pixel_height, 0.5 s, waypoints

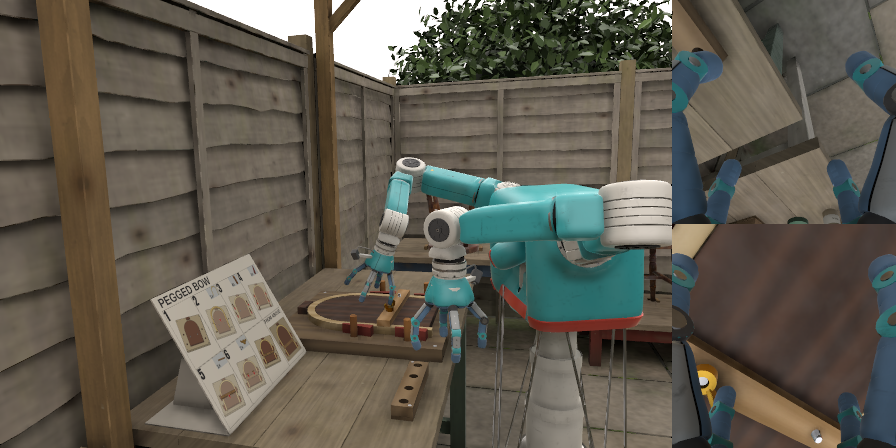R 82 437 1514, -33 94 12, 35 1 94, 126, tips 0 -73 123, 72 0 123, 0 73 123, -66 0 126. L 192 373 940, 0 100 1, 100 0 -2, 102, tips 0 58 123, 57 0 123, 0 -58 123, -58 0 123. Base. Camera 557, -1 15 99, 100 4 0

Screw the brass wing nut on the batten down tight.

R373294120500490500500t500500500i500500501m500500500r490500496 L448342184500500500501t500500500i500500500m500500500r500500500 B500500500
